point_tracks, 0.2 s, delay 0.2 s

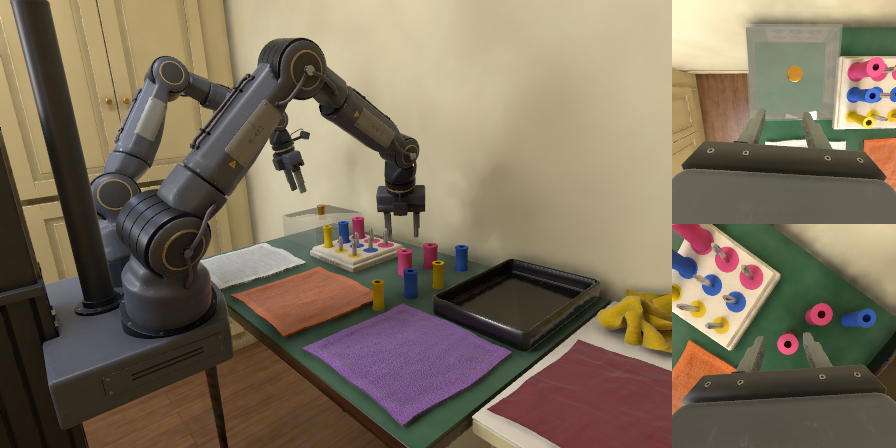R 166 18 1030, 13 81 57, 98 0 -22, 54. L -122 -116 1329, 28 88 39, 53 19 -82, 53. Base. Camera 412, -7 -96 -27
0: (399.7, 189.0, 0.961)
1: (386.7, 230.3, 1.038)
2: (416.9, 230.3, 1.022)
10: (284.5, 151.4, 1.282)
11: (302.2, 188.1, 1.299)
12: (291.8, 185.4, 1.359)
base: (0.000, 0.000, 0.000)

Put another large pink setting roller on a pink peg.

0: (401.8, 208.2, 0.967)
1: (388.8, 247.9, 1.044)
2: (418.8, 248.2, 1.028)
10: (284.5, 151.4, 1.283)
11: (302.2, 188.1, 1.299)
12: (291.8, 185.4, 1.359)
